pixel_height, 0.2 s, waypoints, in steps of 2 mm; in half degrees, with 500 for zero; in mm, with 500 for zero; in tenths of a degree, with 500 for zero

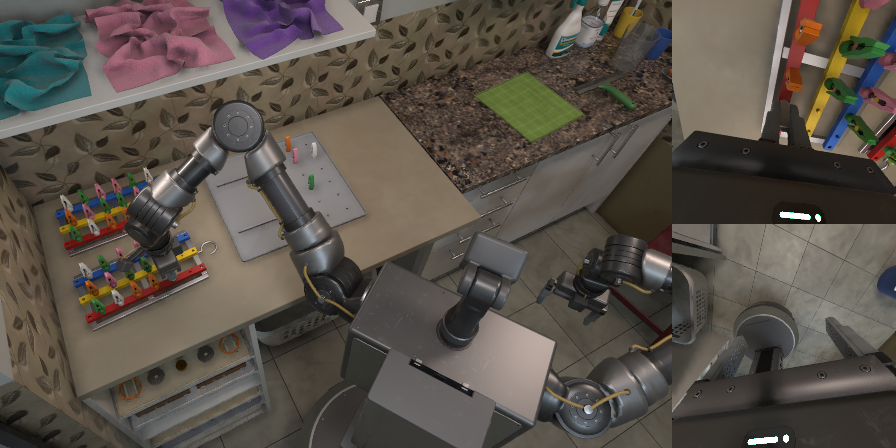R 640 1095 539, 0 100 0, 88 0 -47, 110. L -350 1061 595, 0 100 0, -53 0 85, 11. Base. Camera 1977, 4 81 58, 100 -6 0

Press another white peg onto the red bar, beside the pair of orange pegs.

R563308441 L171275450500500500489 B500500500
